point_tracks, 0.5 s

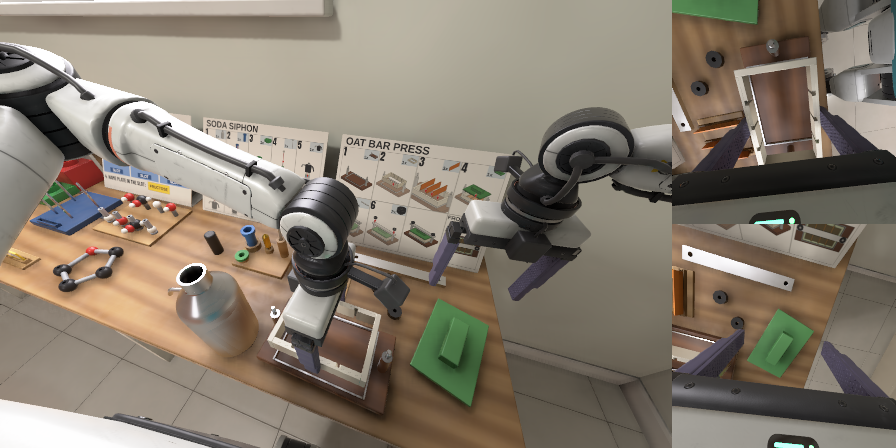R 250 109 405, 0 73 68, 98 15 -15, 128. L -16 183 390, -1 73 68, -35 64 -69, 107. Base. Head 12 43. Camera 502, 0 -73 -68
0: (508.2, 237.6, 0.323)
1: (430.4, 275.7, 0.417)
2: (518.2, 291.0, 0.394)
10: (323.7, 292.3, 0.308)
11: (310.1, 367.5, 0.347)
12: (338.2, 296.6, 0.434)
base: (0.000, 0.000, 0.000)
head: (0.212, 0.750)

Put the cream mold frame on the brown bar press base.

0: (508.2, 237.6, 0.323)
1: (430.4, 275.7, 0.416)
2: (518.2, 291.0, 0.394)
10: (324.0, 311.1, 0.347)
11: (312.7, 376.0, 0.386)
12: (337.5, 310.7, 0.471)
